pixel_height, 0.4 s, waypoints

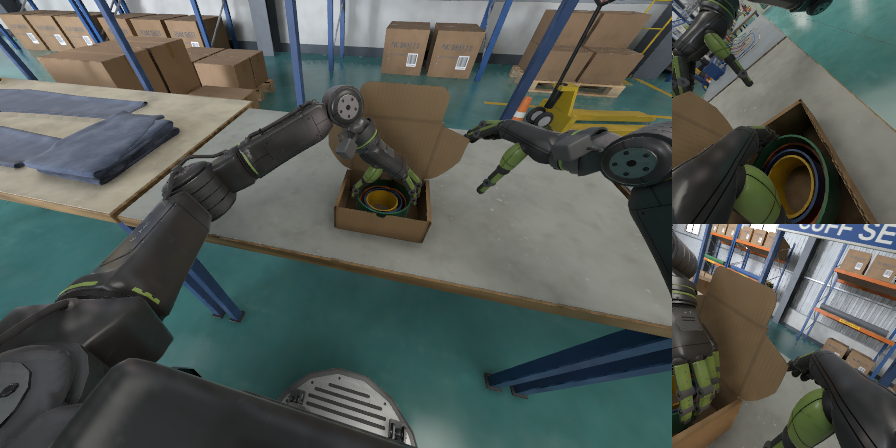R 288 268 412, -35 86 38, -15 -45 88, 96, tips 15 -12 123, 21 106 124, 4 106 125, -13 107 122, -28 103 103. L 112 358 400, 0 100 -1, -99 0 14, 96, tips 15 21 118, 21 -114 119, 4 -114 121, -12 -110 120, -28 -106 101. Base. Head 14 48. Camera 412, 0 74 67, 100 0 0

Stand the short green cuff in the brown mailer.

R473162145500500500500t500500500i500500500m500500500r500499500l500502499 L381204036500500500500t498496501i499508503m500503501r501503501l500499500 E500500
